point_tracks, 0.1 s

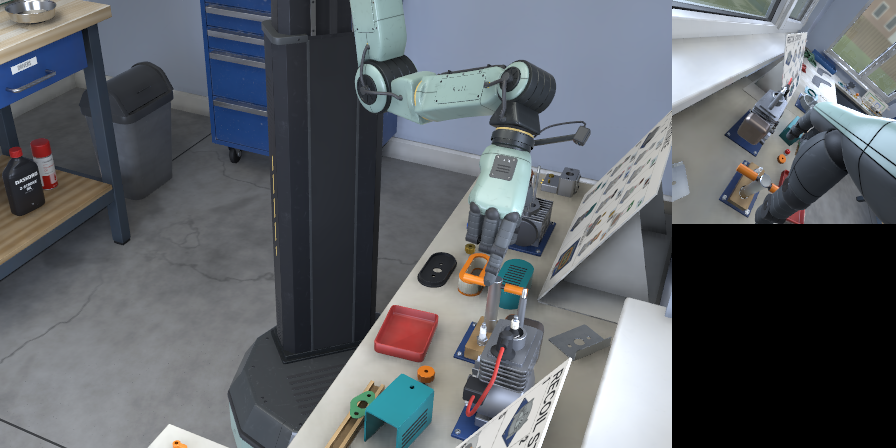R 257 48 1248, -2 86 51, -41 46 -79, 76, tips 19 -8 149, 19 120 150, 8 53 90, -13 48 80. Camera 887, 0 -85 -53
0: (509.5, 185.5, 1.187)
1: (507.3, 239.0, 1.286)
2: (491.8, 268.9, 1.211)
3: (0.019, -0.008, 0.149)
4: (0.019, 0.120, 0.150)
5: (0.008, 0.053, 0.090)
6: (-0.013, 0.048, 0.080)

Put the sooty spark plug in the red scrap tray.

0: (513.7, 175.2, 1.150)
1: (505.9, 231.4, 1.246)
2: (500.9, 259.7, 1.179)
3: (0.019, 0.003, 0.148)
4: (0.019, 0.110, 0.150)
5: (0.007, 0.053, 0.090)
6: (-0.013, 0.049, 0.079)
